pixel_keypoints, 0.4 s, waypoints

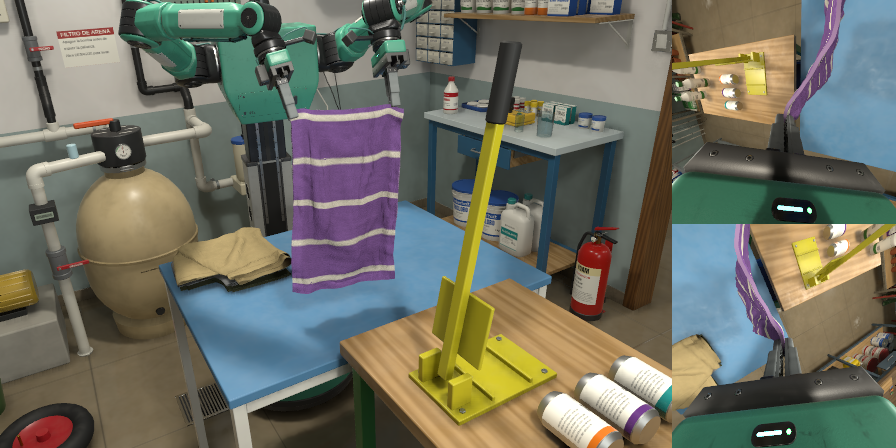R -94 -237 1151, 32 95 4, 22 -4 -98, 4. L 130 -273 1202, 13 99 -2, -21 5 98, 3. Base. Camera 1586, -5 -91 -41

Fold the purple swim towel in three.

R437252498455334501456329496 L550236499556317497558314502 B500500500
